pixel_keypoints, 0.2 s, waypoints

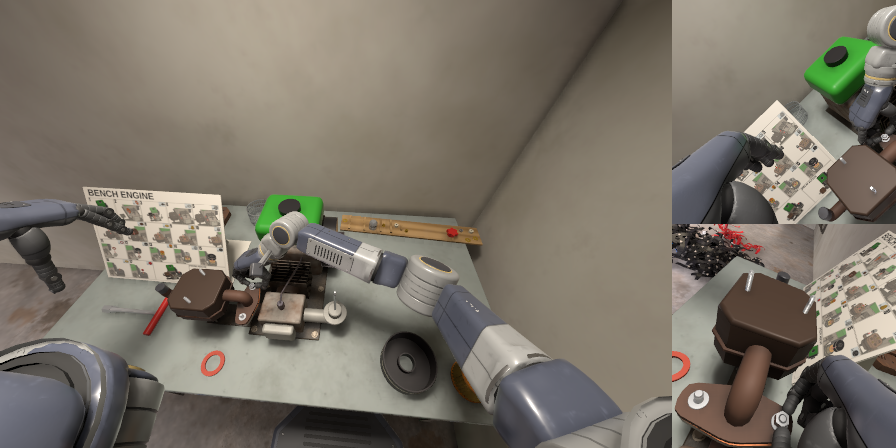R -226 172 615, -6 84 55, -97 -18 18, 4, tips 17 32 106, 18 60 108, 6 43 72, -9 40 64, -21 39 58. L -410 51 378, 0 68 73, -25 71 -66, 96, tips 15 12 123, 21 -106 124, 4 -106 125, -13 -107 122, -28 -104 102. Base. Head 5 47. Camera 674, 0 -68 -73

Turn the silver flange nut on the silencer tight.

R409542499419593499414591496t501509497i502494497m500500497r500500497l501501498 L185464501221589501288507500 B500500500
